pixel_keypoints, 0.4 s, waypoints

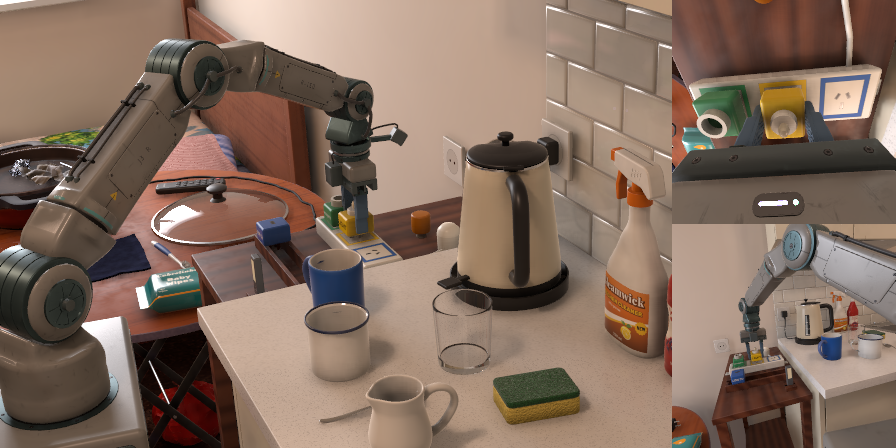R 35 -6 1970, 7 91 40, 35 35 -87, 45. Camera 814, -7 -92 -39

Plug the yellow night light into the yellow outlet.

R515410503514497501526513505
